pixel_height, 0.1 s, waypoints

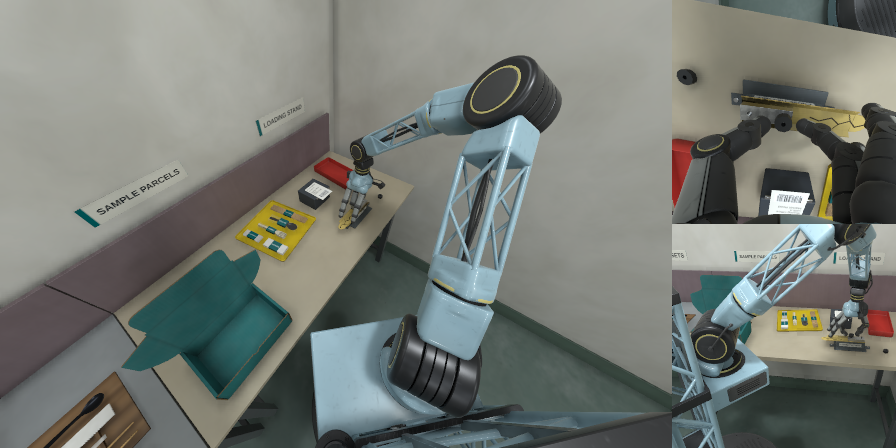R 103 731 732, -1 100 0, -51 0 -86, 34, tips 0 -30 175, 30 106 170, 0 27 178, -30 107 170. Camera 819, 0 77 64, 100 0 0

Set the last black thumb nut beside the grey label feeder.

R357202087500529500502t500501500i500513491m500501500r500512491
